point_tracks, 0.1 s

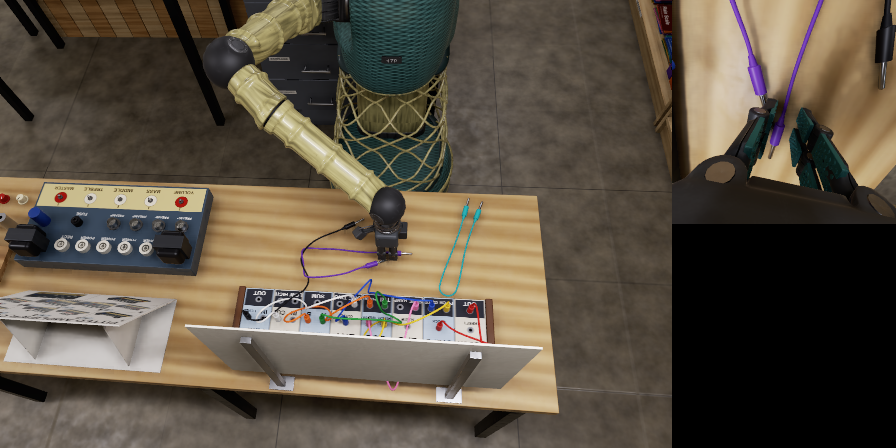R 139 66 1420, 10 46 88, 11 -89 45, 28. Base. Camera 2160, -7 -46 -88
0: (386.4, 227.2, 1.314)
1: (386.5, 256.0, 1.409)
2: (387.6, 239.6, 1.431)
base: (0.000, 0.000, 0.000)

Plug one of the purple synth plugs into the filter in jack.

0: (386.7, 227.0, 1.315)
1: (387.2, 251.0, 1.416)
2: (387.6, 244.1, 1.425)
